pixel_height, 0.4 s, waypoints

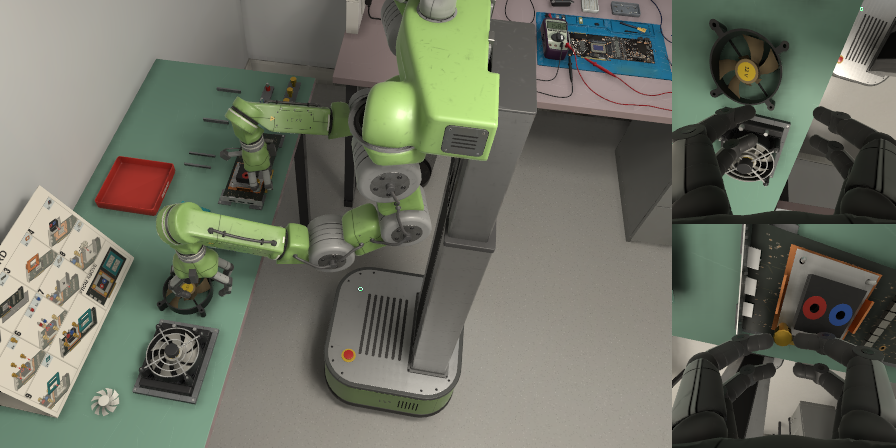R -202 1253 1032, 7 100 1, -11 0 99, 19, tips 19 -18 131, 18 18 131, -18 17 131, -18 -17 131. L -301 1180 659, 0 100 0, 100 0 6, 61, tips 18 38 141, 18 -38 140, -18 -39 140, -18 39 140. Base. Camera 1295, 0 82 58, 100 0 0

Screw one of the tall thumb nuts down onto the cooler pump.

R262180041500501500481t500505500i500495500m500495500r500505500 L204286115500500500501t500500500i500500500m500500500r500500500 B500500500
